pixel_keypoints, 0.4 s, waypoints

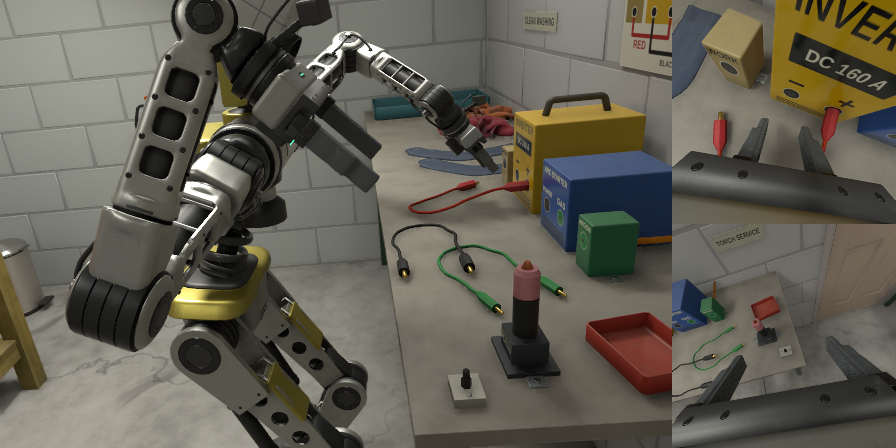R 32 -67 560, 77 62 17, -10 38 -92, 110. L 372 -146 1298, 67 65 35, 15 35 -93, 43. Base. Camera 480, -10 -92 -37

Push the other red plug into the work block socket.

R440292500 L606367565635420580620412574 B500500500
